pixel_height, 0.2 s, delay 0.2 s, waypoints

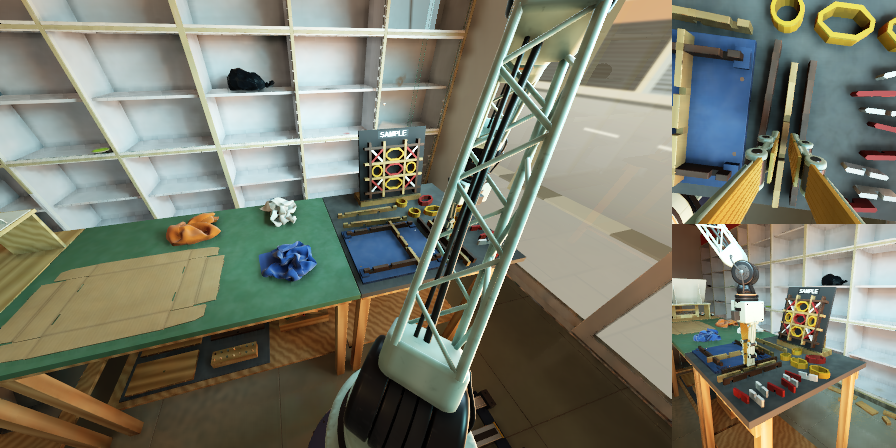R 471 590 714, -1 100 0, 97 1 24, 18. Base. Camera 651, 0 61 79, 100 0 0

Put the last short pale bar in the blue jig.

R449232054500499499500 B500500500
